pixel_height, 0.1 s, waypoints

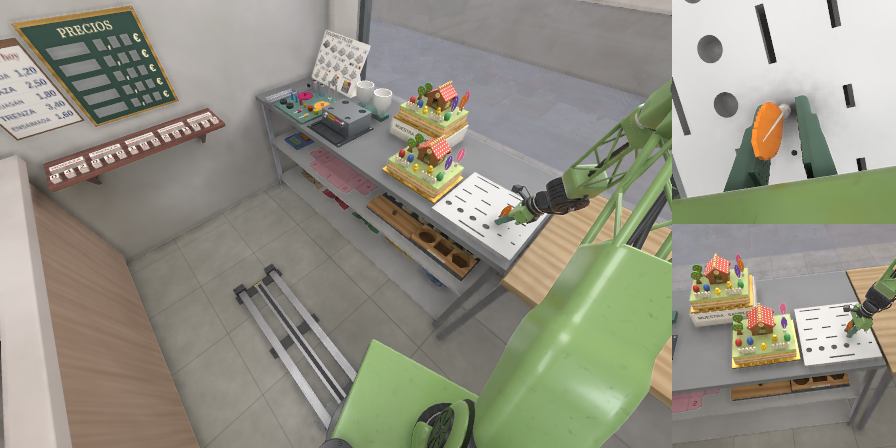R 632 756 608, -27 91 31, 75 0 66, 23. Camera 760, 0 79 62, 100 0 0

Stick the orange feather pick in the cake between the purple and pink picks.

R497220005499500500500
